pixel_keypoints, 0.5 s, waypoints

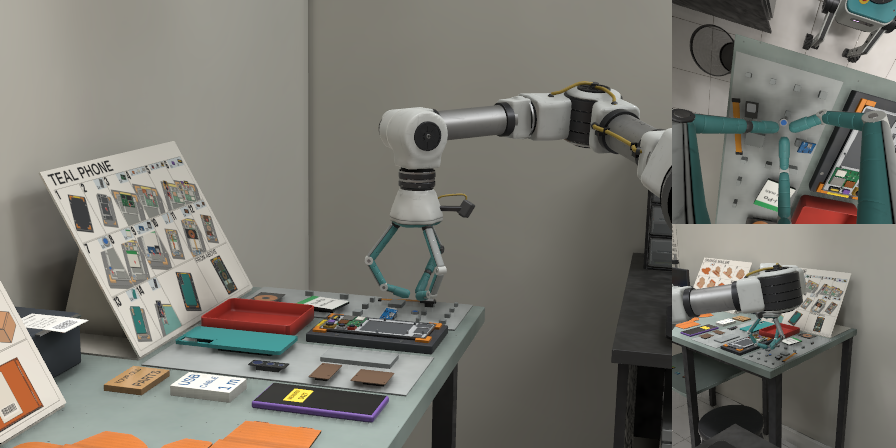R 130 141 1721, 0 98 19, -55 16 -82, 16, tips 0 -14 168, 13 7 168, -12 7 168. Base. Camera 476, 0 -98 -19

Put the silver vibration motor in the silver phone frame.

R578542503582644504571652502t500501500i500500500m500500500 B500500500
